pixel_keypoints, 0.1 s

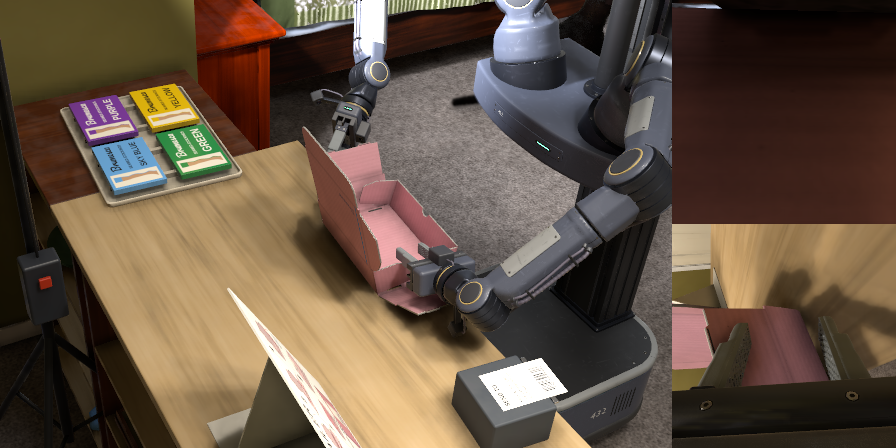R -11 -115 1925, -36 86 -36, 5 40 91, 54. L 138 51 1731, -44 -36 82, -90 18 -40, 35. Base. Camera 1870, 4 -79 -61

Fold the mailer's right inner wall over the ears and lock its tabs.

R523346487499403481503435491 L611582501561546500589537501 B500500500
